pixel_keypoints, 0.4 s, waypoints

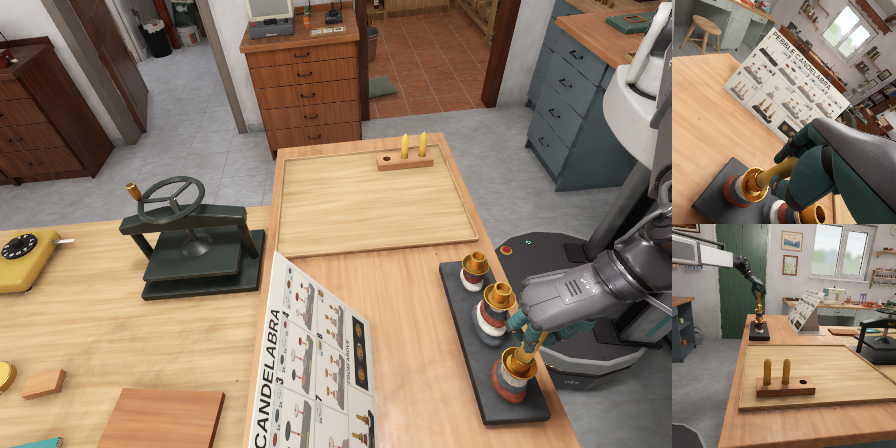R 293 170 535, 7 67 74, -100 8 2, 16, tips 15 32 122, 23 61 122, 5 65 123, -8 29 64, -18 31 56. Base. Camera 1532, -9 -69 -72

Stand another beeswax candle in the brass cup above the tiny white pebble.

R715527506704601506666608504t500489500i500511501m501509500r499502509l500500511 B500500500
